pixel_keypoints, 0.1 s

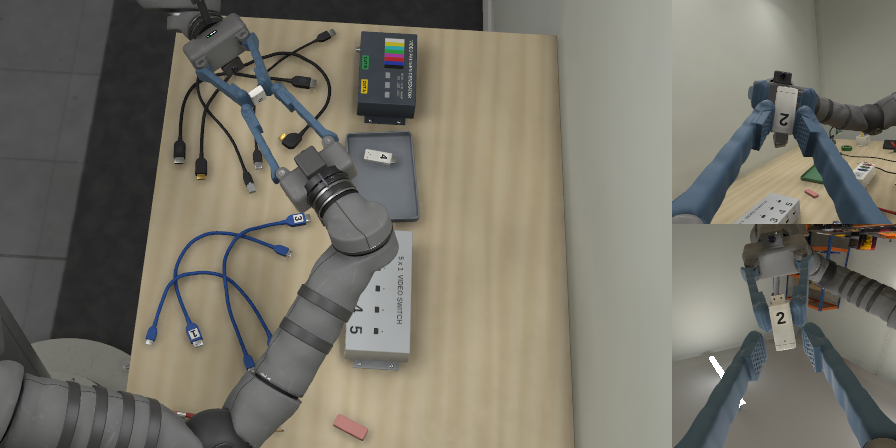R -98 -167 1582, -54 -74 40, -82 57 -5, 36. L -119 -193 1618, 43 58 -69, -82 56 -4, 19. Camera 1676, 3 -44 -90

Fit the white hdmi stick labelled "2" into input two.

R469404502441297503409329503 L387242500411305500424294500
